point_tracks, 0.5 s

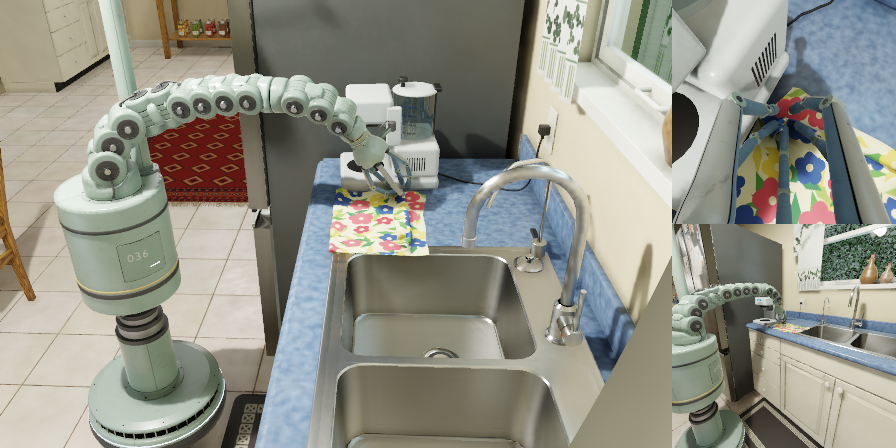R 175 -100 1669, 56 58 60, -30 81 -50, 26, tips 0 -22 191, 21 -7 192, 13 18 191, -7 10 190, -14 -4 190. Camera 1707, -2 -87 -49
0: (375.8, 159.0, 1.597)
1: (400.2, 180.4, 1.680)
2: (396.1, 193.2, 1.657)
3: (0.000, -0.022, 0.191)
4: (0.021, -0.007, 0.192)
5: (0.013, 0.018, 0.191)
6: (-0.007, 0.010, 0.190)
7: (-0.014, -0.004, 0.190)

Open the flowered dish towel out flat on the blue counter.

0: (375.8, 159.1, 1.597)
1: (400.7, 178.8, 1.683)
2: (395.5, 195.0, 1.654)
3: (0.000, -0.022, 0.192)
4: (0.022, -0.007, 0.192)
6: (-0.018, 0.024, 0.192)
7: (-0.026, -0.008, 0.191)
